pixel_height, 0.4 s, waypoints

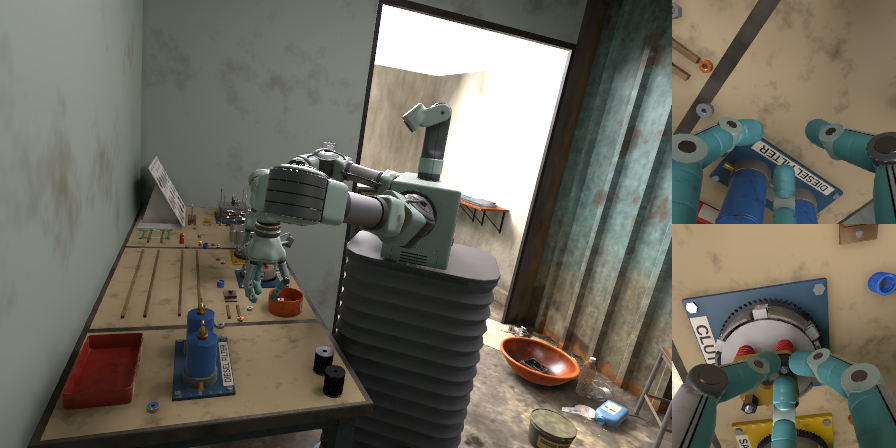R -206 455 1280, 0 100 0, -94 0 33, 10, tips 0 -12 148, 12 7 147, -11 7 147. L -126 423 921, 0 100 0, 100 0 -3, 37, tips 0 27 147, 23 -13 147, -23 -13 147. Base. Camera 550, 3 24 97, 99 -13 0

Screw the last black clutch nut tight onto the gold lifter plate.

R255254095500502500490t500516491i482490489m517489489 L261292128500500500501t500500501i500500500m500499500 B500500500
